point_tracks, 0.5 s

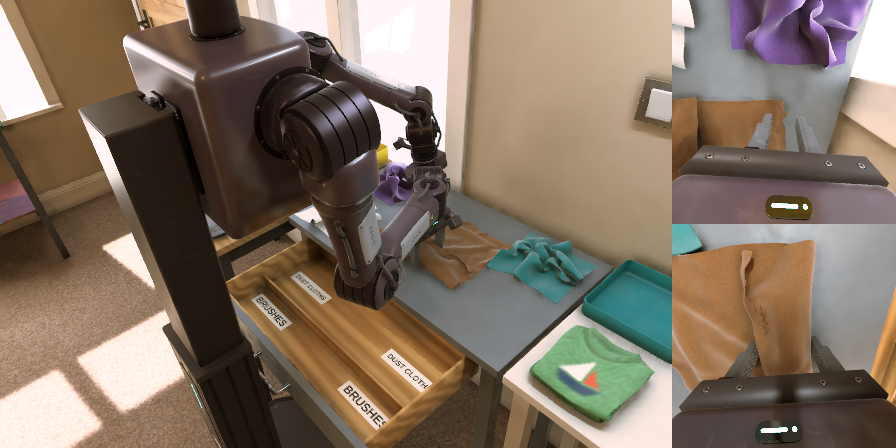R 225 72 1206, 9 80 60, -78 43 -45, 74. L 262 -82 1359, 23 72 66, 76 -56 34, 34. Base. Camera 1613, -10 -80 -59
0: (426.9, 212.9, 1.135)
1: (439.0, 243.7, 1.227)
2: (412.6, 261.0, 1.185)
10: (424.2, 158.8, 1.280)
11: (435.6, 188.3, 1.368)
12: (422.2, 198.7, 1.349)
base: (0.000, 0.000, 0.000)

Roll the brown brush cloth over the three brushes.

0: (426.6, 213.3, 1.135)
1: (441.5, 242.1, 1.232)
2: (409.9, 263.1, 1.182)
10: (424.2, 158.8, 1.280)
11: (435.5, 188.3, 1.368)
12: (422.2, 198.6, 1.349)
